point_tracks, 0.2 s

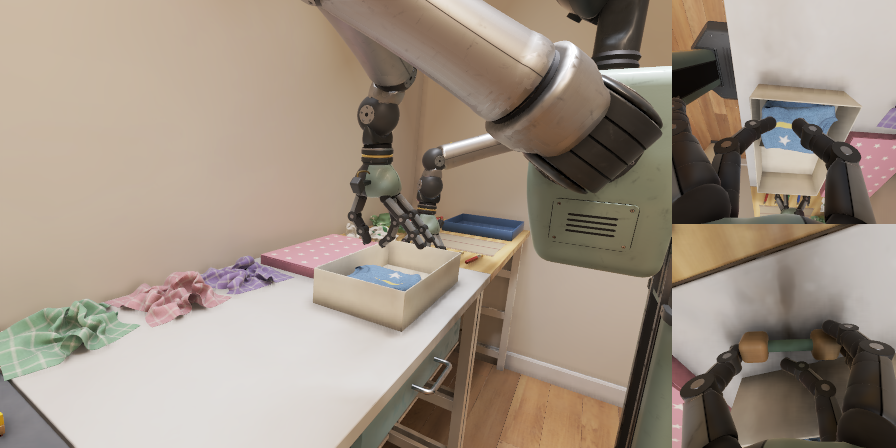R 266 112 1182, -11 99 11, 71 16 -69, 105, tips 0 -55 145, 23 51 147, 0 68 145, -23 1 145. L 77 27 739, 0 97 25, -83 -14 54, 17, tips 0 18 145, 23 -102 129, 0 -17 147, -23 -102 129. Base. Camera 352, 5 -98 -19
0: (424.1, 221.1, 1.168)
1: (402.5, 254.3, 1.225)
2: (436.6, 263.1, 1.139)
3: (0.000, -0.055, 0.145)
4: (0.023, 0.051, 0.147)
5: (0.000, 0.068, 0.145)
6: (-0.023, 0.001, 0.145)
10: (375.7, 176.2, 0.708)
11: (365.8, 235.3, 0.749)
12: (382.6, 238.3, 0.729)
13: (0.000, 0.018, 0.145)
14: (0.023, -0.102, 0.129)
15: (0.000, -0.017, 0.147)
16: (-0.023, -0.102, 0.129)
base: (0.000, 0.000, 0.000)

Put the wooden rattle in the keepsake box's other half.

0: (424.2, 218.7, 1.167)
1: (404.6, 252.6, 1.219)
2: (434.6, 260.2, 1.143)
3: (0.000, -0.043, 0.146)
5: (0.000, 0.050, 0.148)
10: (375.6, 176.2, 0.708)
11: (365.7, 235.3, 0.749)
12: (382.6, 238.4, 0.729)
13: (0.000, 0.019, 0.145)
15: (0.000, -0.016, 0.147)
16: (-0.023, -0.103, 0.129)
